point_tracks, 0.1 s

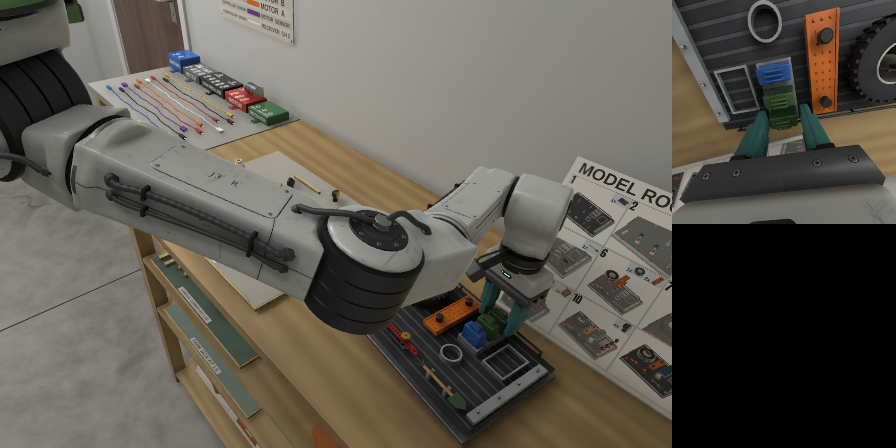R 274 154 789, -4 80 60, -55 -52 66, 44. Base. Camera 649, 3 -80 -60
0: (518.6, 261.5, 0.716)
1: (514.3, 328.0, 0.768)
2: (484.5, 303.1, 0.810)
base: (0.000, 0.000, 0.000)

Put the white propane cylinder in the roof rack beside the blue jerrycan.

0: (521.1, 248.6, 0.704)
1: (515.8, 316.4, 0.756)
2: (486.9, 292.9, 0.796)
